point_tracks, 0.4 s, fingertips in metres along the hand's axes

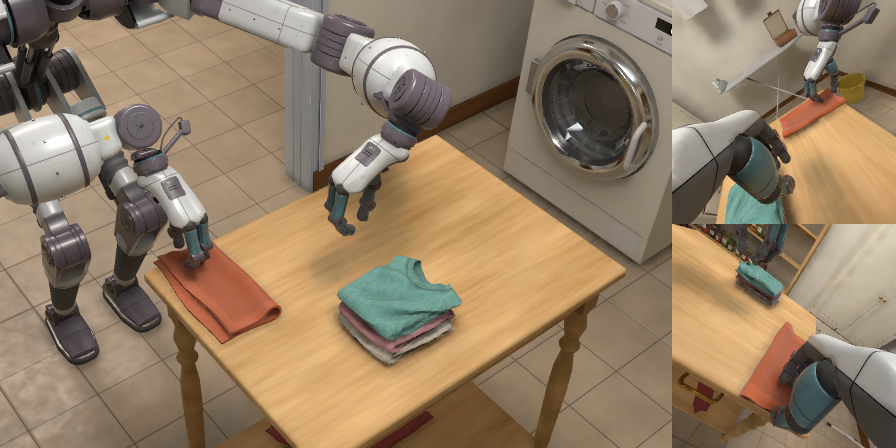R -281 48 1802, -4 76 65, 62 53 -58, 41, tips 22 27 153, 30 88 154, 6 88 154. L 32 -13 1725, -3 75 66, 78 -39 48, 20, tips 21 -38 153, 30 -79 154, 6 -79 154. Base. Camera 2073, 3 -75 -66
0: (182.6, 199.2, 1.724)
1: (178.1, 239.6, 1.820)
2: (195.0, 257.2, 1.785)
3 thumb: (0.022, 0.027, 0.153)
4 index: (0.030, 0.088, 0.154)
5 middle: (0.006, 0.088, 0.154)
10: (355.9, 163.8, 1.646)
11: (361.4, 211.6, 1.735)
12: (344.1, 220.3, 1.716)
13 thumb: (0.021, -0.038, 0.153)
14 index: (0.030, -0.079, 0.154)
15 middle: (0.006, -0.079, 0.154)
base: (0.000, 0.000, 0.000)

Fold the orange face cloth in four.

0: (195.1, 210.1, 1.704)
1: (183.0, 239.8, 1.808)
2: (200.1, 262.1, 1.782)
3 thumb: (0.021, 0.027, 0.153)
10: (355.8, 163.7, 1.646)
11: (361.4, 211.5, 1.735)
12: (344.0, 220.3, 1.716)
13 thumb: (0.021, -0.038, 0.154)
14 index: (0.030, -0.078, 0.154)
15 middle: (0.006, -0.078, 0.154)
